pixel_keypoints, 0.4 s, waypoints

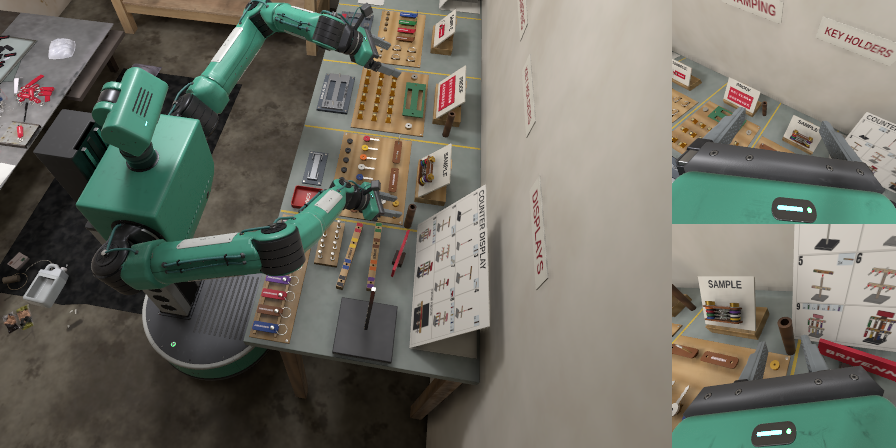R 185 -55 1412, 84 14 52, 18 84 -52, 50. L 156 -469 1285, 84 14 52, 18 84 -51, 110. Base. Camera 1299, 1 -52 -85

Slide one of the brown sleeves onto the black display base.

R550475537576470534581497535 L519231500559276500548231500 B500500500
